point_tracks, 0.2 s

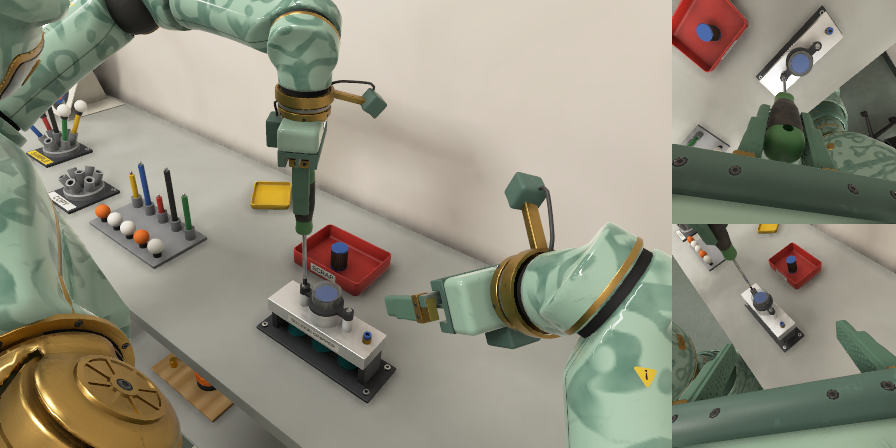R 116 73 512, -31 13 94, 93 -18 33, 110. L -44 -36 648, -5 82 57, -9 57 -82, 32. Base. Camera 614, 5 -82 -57
0: (520.2, 291.7, 0.399)
1: (389.9, 305.8, 0.490)
2: (493.6, 278.5, 0.533)
10: (303.5, 111.7, 0.579)
11: (299.5, 206.5, 0.627)
12: (305.1, 186.6, 0.669)
base: (0.000, 0.000, 0.000)

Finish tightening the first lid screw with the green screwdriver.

0: (520.5, 291.3, 0.399)
1: (390.1, 305.6, 0.490)
2: (493.9, 278.3, 0.534)
10: (303.6, 114.2, 0.585)
11: (292.9, 204.5, 0.638)
12: (311.3, 191.9, 0.667)
